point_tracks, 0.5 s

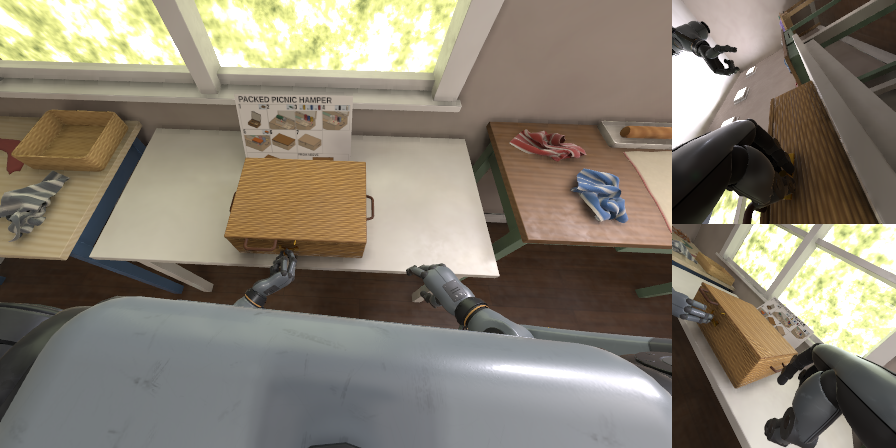R 210 148 630, -14 16 98, -40 -91 9, 29, tips 17 15 123, 26 77 125, 6 44 75, -13 40 66. L -163 100 798, 5 -84 54, -95 13 29, 3, tips 17 -38 123, 24 -56 124, 6 -58 125, -13 -40 60. Base. Head 6 63. Camera 1600, 0 -46 -89
0: (445.3, 286.0, 0.512)
1: (422.3, 290.7, 0.628)
2: (414.0, 272.6, 0.632)
3: (0.017, 0.015, 0.123)
4: (0.026, 0.077, 0.125)
5: (0.006, 0.044, 0.075)
6: (-0.013, 0.040, 0.066)
10: (277.5, 291.3, 0.733)
11: (280.7, 254.6, 0.801)
12: (287.2, 253.9, 0.794)
13: (0.017, -0.038, 0.123)
14: (0.024, -0.056, 0.124)
15: (0.006, -0.058, 0.125)
16: (-0.013, -0.040, 0.060)
base: (0.000, 0.000, 0.000)
head: (0.101, 1.098)

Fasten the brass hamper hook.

0: (445.2, 286.0, 0.512)
1: (422.3, 290.7, 0.627)
2: (413.9, 272.6, 0.632)
3: (0.017, 0.016, 0.123)
4: (0.026, 0.078, 0.125)
5: (0.006, 0.044, 0.074)
6: (-0.013, 0.040, 0.067)
10: (276.5, 290.8, 0.724)
11: (280.1, 253.4, 0.790)
12: (286.3, 253.5, 0.788)
13: (0.018, -0.049, 0.119)
14: (0.024, -0.052, 0.123)
15: (0.006, -0.052, 0.122)
16: (-0.013, -0.042, 0.057)
